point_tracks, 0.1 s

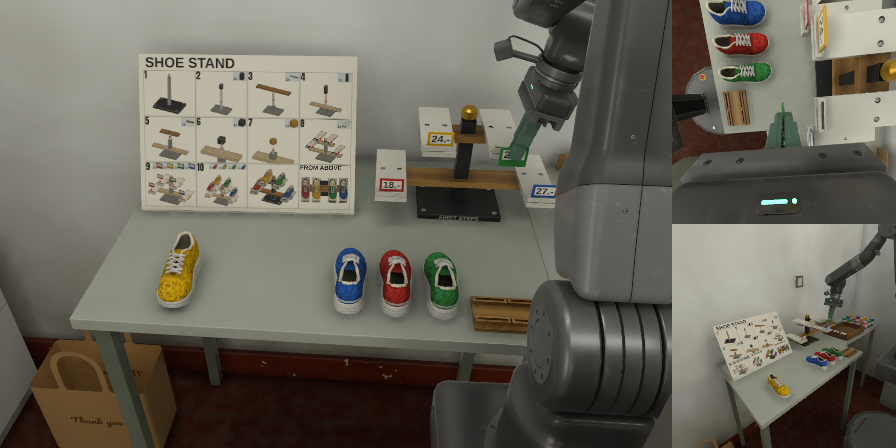R 287 -116 953, -26 76 60, 8 -60 80, 2. Base. Camera 687, 0 -80 -60
0: (550.7, 81.9, 0.882)
1: (516.4, 153.3, 0.944)
2: (514.2, 146.5, 0.962)
base: (0.000, 0.000, 0.000)

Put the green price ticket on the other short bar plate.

0: (552.8, 63.3, 0.892)
1: (518.6, 134.8, 0.955)
2: (516.5, 128.9, 0.971)
